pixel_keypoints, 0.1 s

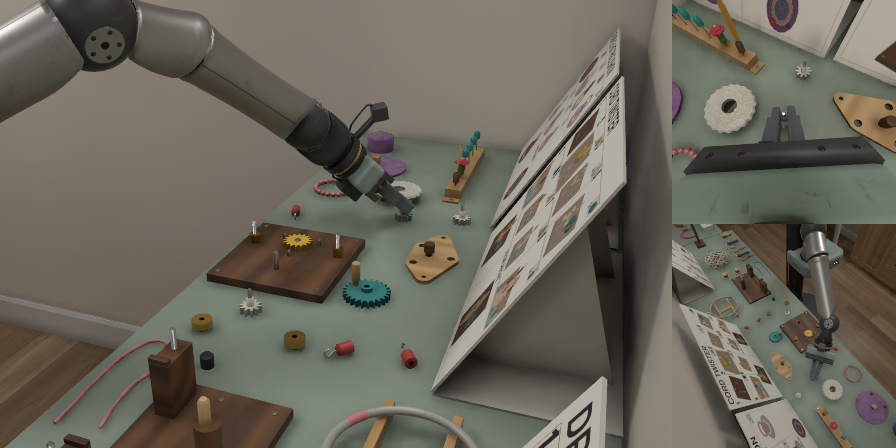R 110 -33 1152, 71 52 48, 30 40 -87, 9. Camera 1260, 0 -91 -42

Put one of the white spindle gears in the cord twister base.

R506392480555451481561458484
